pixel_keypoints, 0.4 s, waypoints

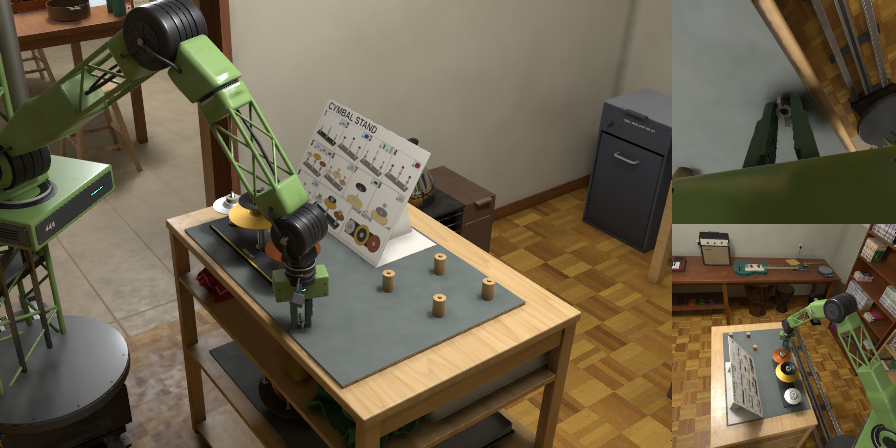R -74 220 1688, 0 86 50, -97 11 -20, 18. Base. Camera 1805, 0 -87 -50

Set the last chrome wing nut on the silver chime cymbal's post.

R448494509454562511444570506 B500500500
